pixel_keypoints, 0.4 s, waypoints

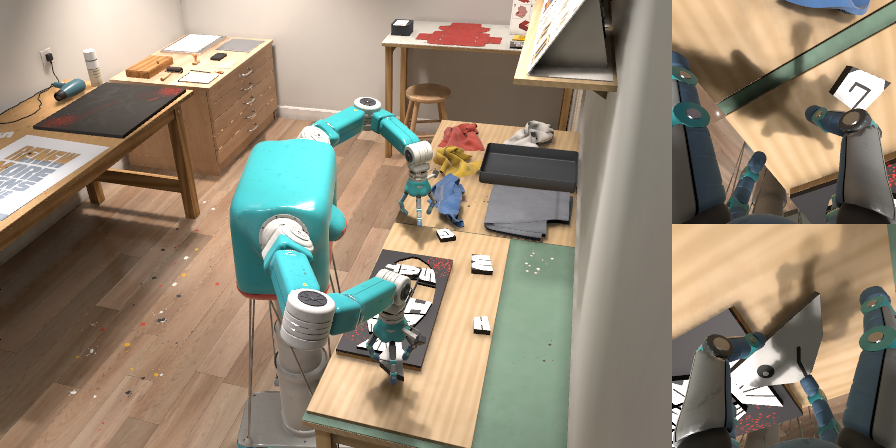R 134 322 1575, 4 84 54, -100 3 3, 53, tips 0 -32 123, 86 0 115, 0 34 123, -86 0 116. L 268 -41 2132, 5 84 54, 100 -2 -6, 58, tips 0 36 123, 96 0 109, 0 -36 123, -93 0 112. Base. Camera 1212, -4 -84 -54

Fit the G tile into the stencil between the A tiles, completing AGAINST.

R561592566572652556551642569t500505498i500500500m500493498r500500500 L589436496601488489575480502t500501500i500500500m500499500r499500499 B501500500
